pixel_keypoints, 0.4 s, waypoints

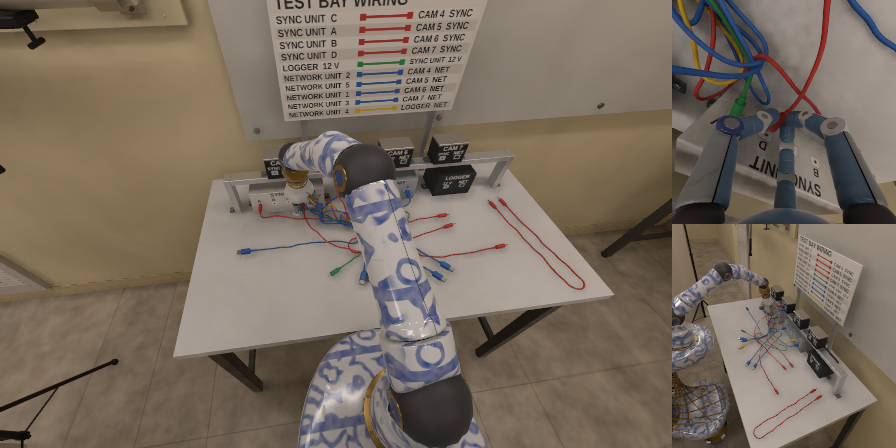R -113 -54 925, -2 46 89, -97 22 -13, 6, tips 0 -15 147, 8 6 144, -4 7 145. Base. Head -8 50. Camera 1524, 0 -64 -77

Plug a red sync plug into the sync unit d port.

R462446497467471502463473503t500516492i487491492m513488490 B500500500
